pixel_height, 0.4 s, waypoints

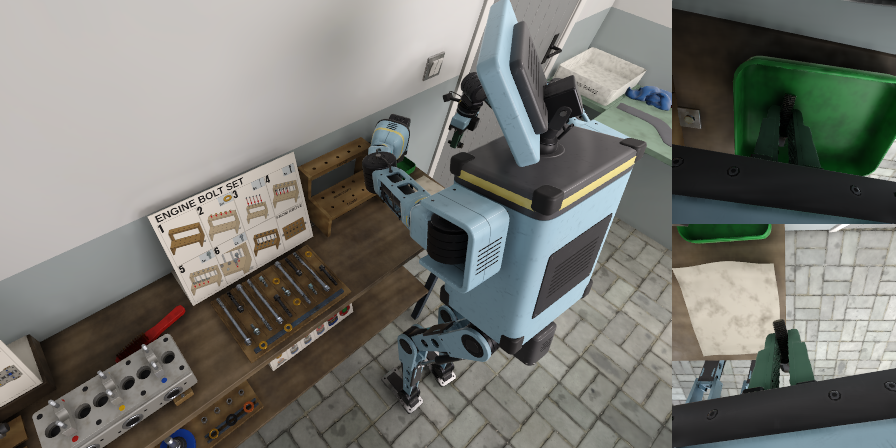R 465 806 1074, 0 100 0, 62 0 79, 10. L 267 985 1113, 1 100 1, 80 -1 60, 11. Base. Camera 1002, 5 76 65, 100 -7 0

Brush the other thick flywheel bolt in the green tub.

R454142196500501499490 L389165047500501500489 B499500500
